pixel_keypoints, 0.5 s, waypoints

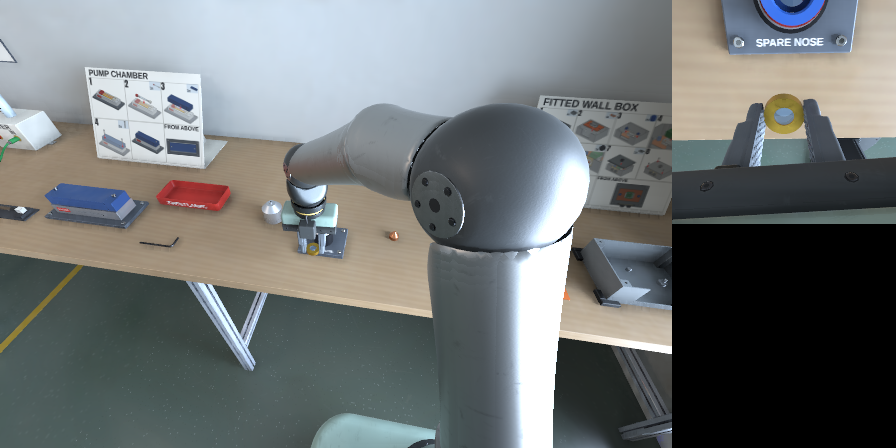R -54 53 669, 0 70 72, 100 7 -7, 31. Base. Head 10 46. Camera 594, 0 -70 -72

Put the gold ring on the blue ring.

R482423542480483536489484539 B500500500
